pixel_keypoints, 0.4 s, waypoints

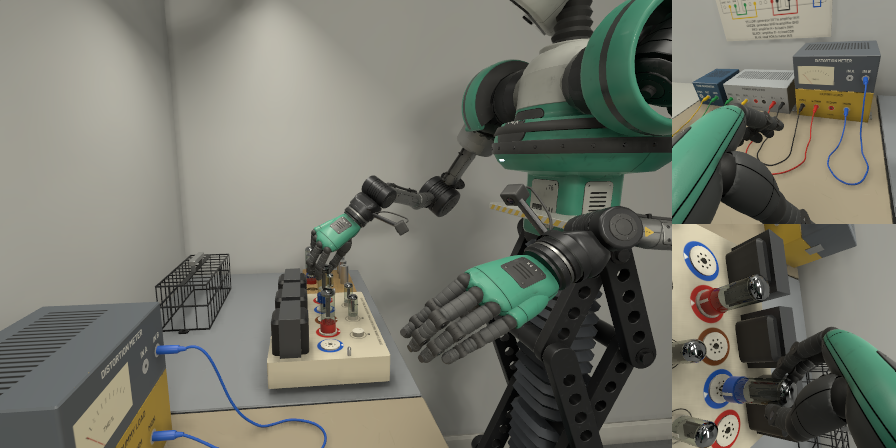R -29 108 842, -32 81 49, -70 14 -70, 21, tips 15 28 125, 23 65 125, 6 62 125, -10 42 56, -22 42 51. L 129 131 451, -52 75 41, 72 13 68, 96, tips 15 12 123, 21 -106 124, 4 -106 125, -13 -107 122, -28 -104 102. Base. Camera 411, -1 -98 -18

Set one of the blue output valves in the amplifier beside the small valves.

R503511502491572496482576508t501517495i499490497m499494498r500500500l501499501 L672553501 B500500500
